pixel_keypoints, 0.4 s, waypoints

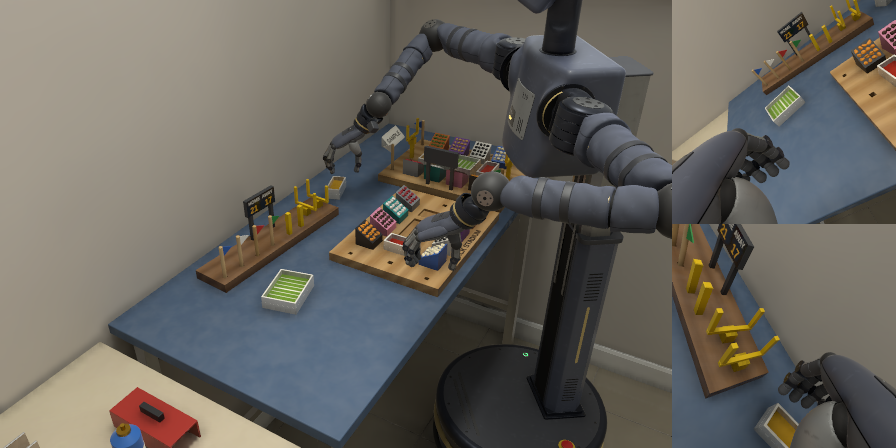R 25 -168 1900, 4 85 52, -100 2 4, 57, tips 15 11 124, 21 83 126, 4 83 126, -12 83 122, -28 86 109. L 206 76 1313, 3 85 53, 89 21 -40, 62, tips 15 -9 124, 21 -85 125, 5 -85 125, -12 -85 122, -28 -88 109. Base. Camera 976, -3 -85 -53

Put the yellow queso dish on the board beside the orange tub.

R496367540511422535485418543t500500500i500500500m500500500r500500500l500500500 L600479500t500500500i500500500m500500500r500500500l500500500 B500500500
